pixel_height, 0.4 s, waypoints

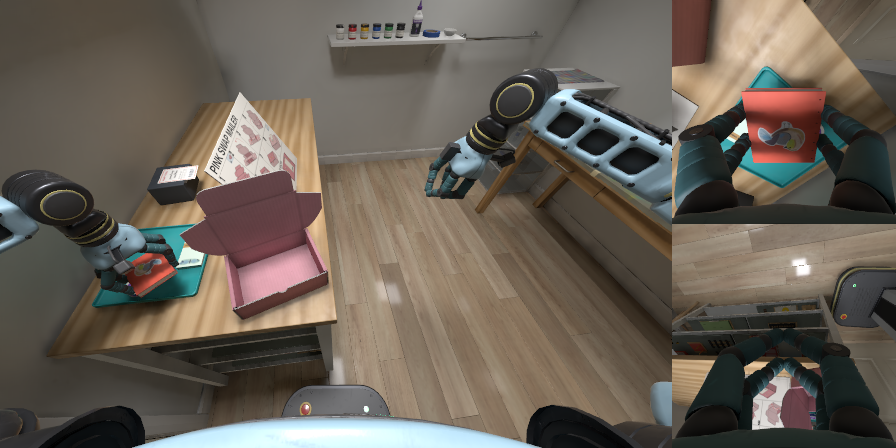R 235 349 392, -20 97 14, 0 14 -99, 0, tips 19 -7 130, 19 6 131, -19 6 130, -19 -7 130. L -411 442 238, -1 100 1, -68 0 -74, 71, tips 19 43 131, 19 -44 131, -19 -43 131, -19 44 131. Base. Head 0 50. Camera 549, 0 77 64, 100 0 0

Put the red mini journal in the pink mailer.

R437190201500500500500t500501499i500496498m500497499r500503498 L185282123498536499485t500493500i500511500m500513500r500487500 B500500500
